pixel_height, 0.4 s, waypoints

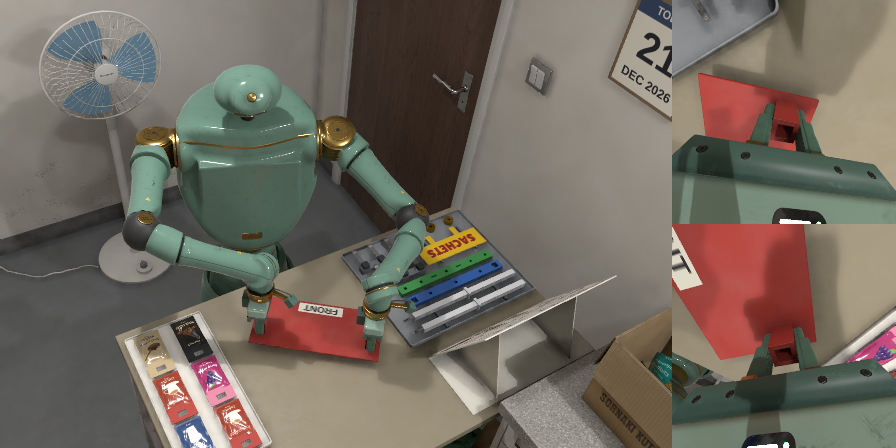R -98 1490 1126, 0 100 -1, -13 -1 -99, 28. L 189 1492 1087, 0 100 -1, -13 -1 -99, 28. Base. Camera 1543, 5 70 71, 100 -7 0

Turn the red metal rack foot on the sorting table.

R259335053502465500490 L366325062501466501490 B500500499
